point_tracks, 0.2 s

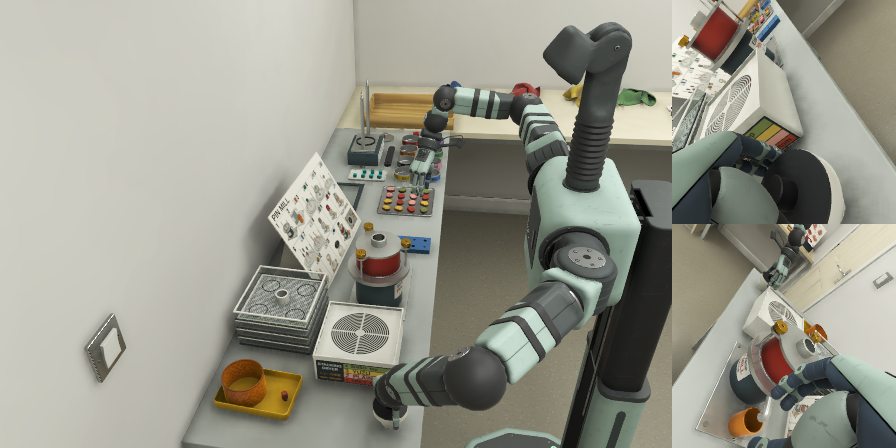R 256 -103 1682, 5 84 54, -55 48 -69, 35, tips 13 15 104, 20 63 106, 5 63 105, -8 34 56. L 124 410 1284, 5 83 55, 14 54 -83, 81, tips 13 11 103, 17 -88 105, 3 -89 105, -10 -90 102. Base. Camera 1118, -5 -83 -55
0: (423.4, 151.2, 1.617)
1: (426.1, 184.1, 1.701)
2: (417.8, 192.2, 1.663)
3: (0.013, 0.015, 0.104)
4: (0.020, 0.063, 0.106)
5: (0.005, 0.063, 0.105)
6: (-0.008, 0.034, 0.056)
10: (390.0, 368.4, 1.218)
11: (395.0, 424.0, 1.242)
12: (385.3, 387.9, 1.326)
13: (0.013, 0.011, 0.103)
14: (0.017, -0.088, 0.105)
15: (0.003, -0.089, 0.105)
16: (-0.010, -0.090, 0.102)
base: (0.000, 0.000, 0.000)

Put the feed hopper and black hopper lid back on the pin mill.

0: (423.3, 151.2, 1.617)
1: (426.0, 184.1, 1.701)
2: (417.8, 192.2, 1.663)
3: (0.013, 0.015, 0.105)
5: (0.005, 0.063, 0.106)
10: (389.9, 368.5, 1.218)
11: (394.7, 423.1, 1.244)
12: (385.5, 388.6, 1.324)
13: (0.013, 0.003, 0.104)
14: (0.017, -0.084, 0.105)
15: (0.003, -0.086, 0.105)
16: (-0.010, -0.087, 0.102)
